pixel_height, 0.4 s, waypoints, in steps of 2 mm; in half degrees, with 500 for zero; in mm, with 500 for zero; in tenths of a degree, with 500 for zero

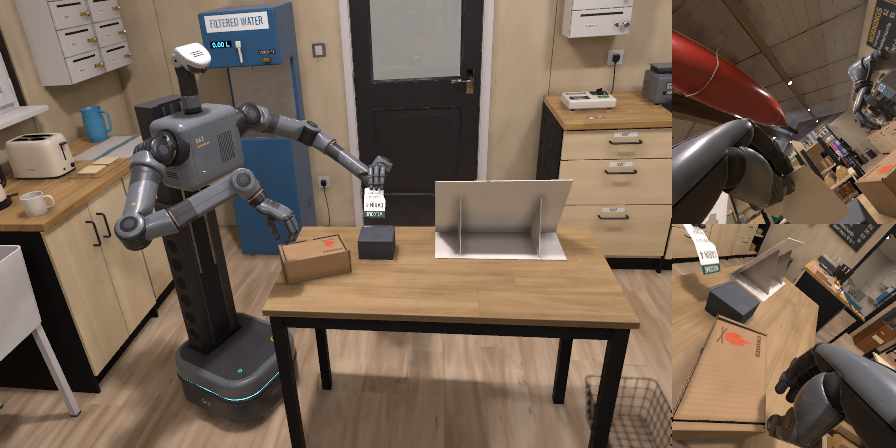R -229 757 1472, -1 100 0, 97 1 -23, 25, tips 17 26 123, 25 67 124, 6 67 124, -14 67 121. L 75 747 1782, -11 48 -87, 6 88 47, 0, tips 16 -43 122, 24 -54 124, 6 -53 125, -13 -47 119. Base. Camera 1725, -4 44 90, 100 8 0

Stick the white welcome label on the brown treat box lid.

R279234488499507501501t500500500i500499500m500501500r500500500 L354192494499489500500t504479490i499513495m500509495r500501500 B500500500
